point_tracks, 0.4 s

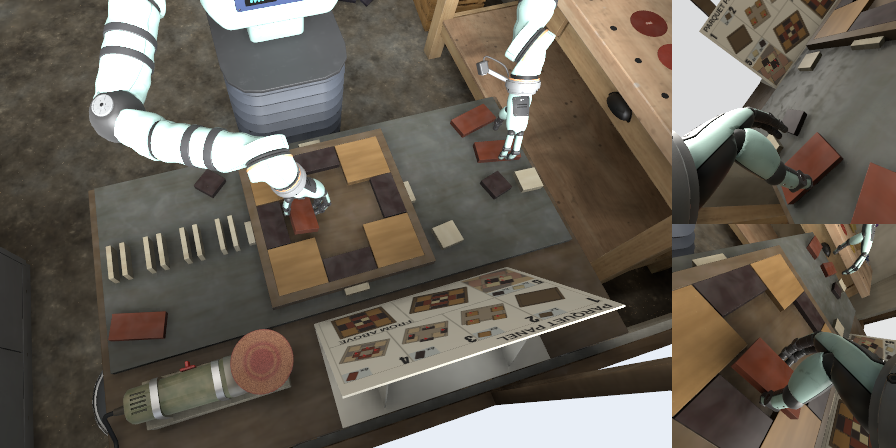R -68 -29 882, -25 55 80, 92 -11 37, 45, tips 13 8 105, 20 66 105, 6 66 105. L 365 -184 962, -3 41 91, -9 -91 41, 64, tips 13 -1 105, 20 -78 105, 6 -77 105. Base. Camera 861, 3 -41 -91
0: (314.2, 170.2, 0.786)
1: (286.3, 210.2, 0.870)
2: (316.8, 206.9, 0.894)
3: (0.013, 0.008, 0.105)
4: (0.020, 0.066, 0.105)
5: (0.006, 0.066, 0.105)
10: (523.0, 104.1, 0.852)
11: (495.3, 124.3, 0.979)
12: (504.5, 156.0, 0.944)
13: (0.013, -0.001, 0.105)
14: (0.020, -0.078, 0.105)
15: (0.006, -0.077, 0.105)
base: (0.000, 0.000, 0.000)

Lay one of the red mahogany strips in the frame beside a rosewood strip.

0: (313.9, 170.6, 0.786)
1: (289.6, 210.2, 0.873)
2: (313.1, 207.7, 0.891)
3: (0.014, 0.019, 0.104)
4: (0.020, 0.059, 0.104)
5: (0.006, 0.060, 0.104)
10: (524.5, 104.5, 0.856)
11: (496.3, 124.6, 0.983)
12: (506.7, 156.2, 0.948)
